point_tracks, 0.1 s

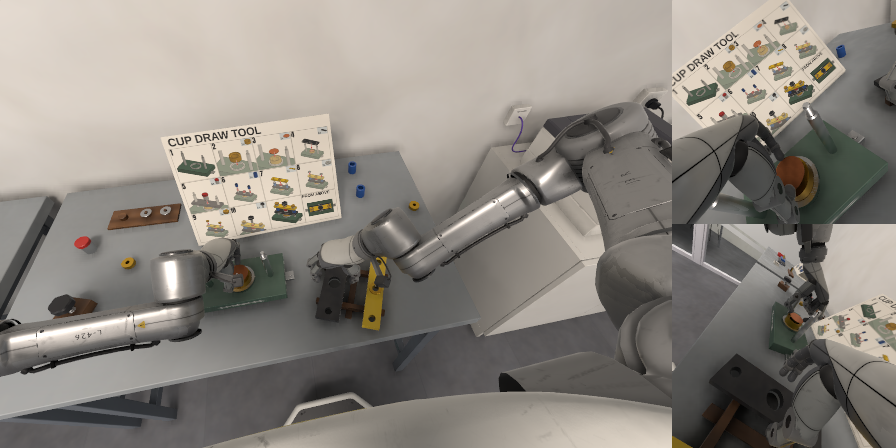R -2 133 716, 0 60 80, -98 -15 11, 68, tips 12 9 133, 26 93 135, 7 93 135, -11 43 71. L -245 117 710, 2 60 80, 4 80 -60, 24, tips 15 -22 123, 17 -75 124, 7 -49 68, -11 -46 61. Base. Camera 1554, 0 -60 -80
0: (333.9, 251.7, 0.620)
1: (351.7, 280.2, 0.711)
2: (316.6, 274.0, 0.721)
3: (0.012, 0.009, 0.133)
4: (0.026, 0.093, 0.135)
5: (0.007, 0.093, 0.135)
6: (-0.011, 0.043, 0.071)
10: (218.2, 244.7, 0.614)
11: (233.6, 279.2, 0.697)
12: (236.6, 263.0, 0.723)
13: (0.015, -0.022, 0.123)
14: (0.017, -0.075, 0.124)
15: (0.007, -0.049, 0.068)
16: (-0.011, -0.046, 0.061)
base: (0.000, 0.000, 0.000)

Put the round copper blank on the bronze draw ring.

0: (333.7, 255.5, 0.631)
1: (351.2, 283.0, 0.722)
2: (316.6, 276.9, 0.732)
3: (0.011, 0.008, 0.133)
5: (0.007, 0.094, 0.135)
6: (-0.011, 0.044, 0.071)
10: (217.2, 245.6, 0.618)
11: (233.8, 277.0, 0.706)
12: (235.7, 266.5, 0.723)
13: (0.016, -0.032, 0.121)
14: (0.019, -0.065, 0.120)
base: (0.000, 0.000, -0.001)
